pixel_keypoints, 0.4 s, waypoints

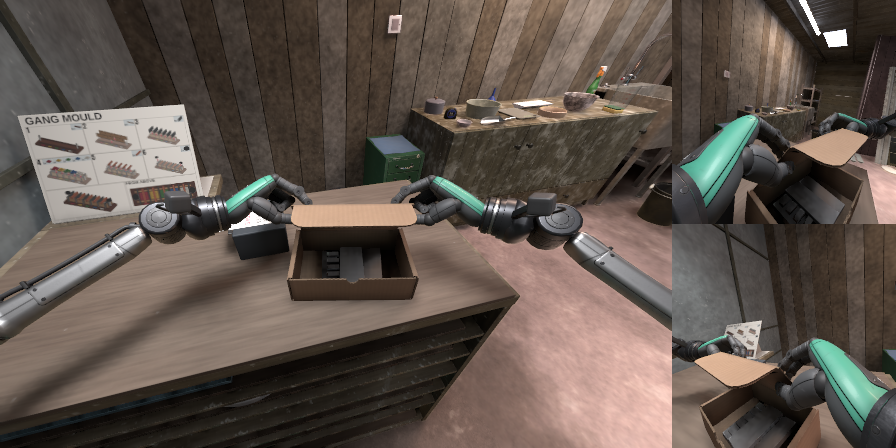R 110 -18 450, -86 38 35, -25 -90 35, 2, tips 15 39 123, 24 56 124, 6 55 125, -10 42 56, -22 42 51. L -51 -21 452, 87 39 29, -29 90 -33, 2, tips 14 -34 124, 22 -52 125, 6 -51 124, -10 -43 56, -22 -41 51. Base. Head 6 32. Camera 423, -1 -78 -63

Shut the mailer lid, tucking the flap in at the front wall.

R627463465559510498556498484t496517492i499493498m500495498r500500500l500499500 L406462466469509500473497486t498481493i499510496m499509495r500500501l501500501 B500500500 E500500
